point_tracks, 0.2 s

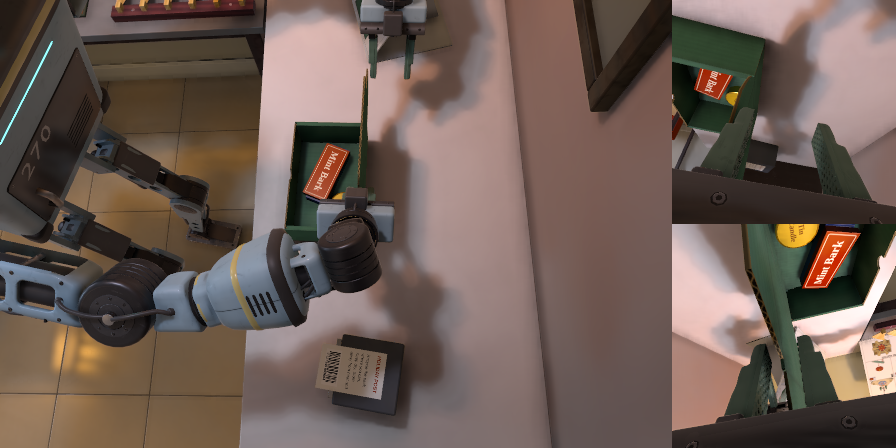R 40 -48 857, 10 -44 89, -99 -4 9, 24. L 100 -283 961, 1 79 61, 99 5 -9, 51. Base. Camera 1005, -9 -30 -95
0: (354.0, 226.2, 0.750)
1: (372.4, 194.6, 0.855)
2: (345.8, 193.6, 0.859)
10: (393.0, 1.6, 0.888)
11: (408.6, 70.5, 0.958)
12: (370.2, 69.4, 0.964)
base: (0.000, 0.000, 0.000)

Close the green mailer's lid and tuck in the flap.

0: (354.1, 225.8, 0.753)
1: (372.4, 194.4, 0.858)
2: (345.9, 193.4, 0.862)
10: (393.0, 3.7, 0.890)
11: (408.6, 72.3, 0.960)
12: (370.3, 71.2, 0.966)
